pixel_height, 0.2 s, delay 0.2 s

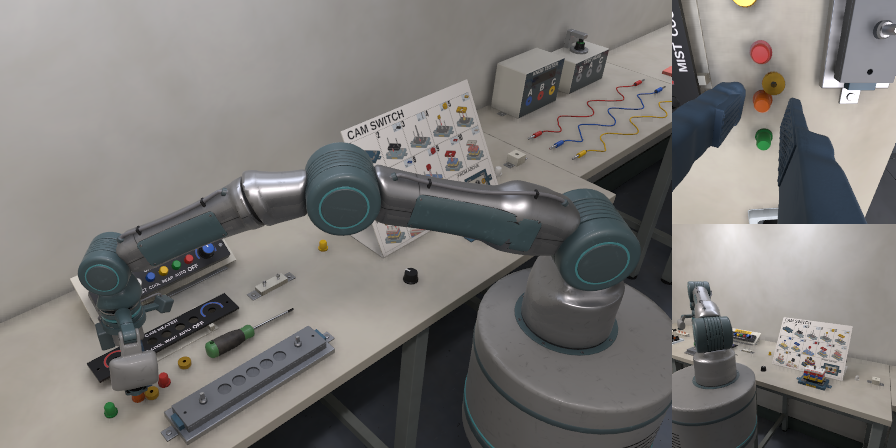R -337 895 763, 4 100 -7, 42 -8 -90, 35. Base. Camera 956, 0 59 81, 100 0 0

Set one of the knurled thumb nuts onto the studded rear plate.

R149387038500500501500 B500500500
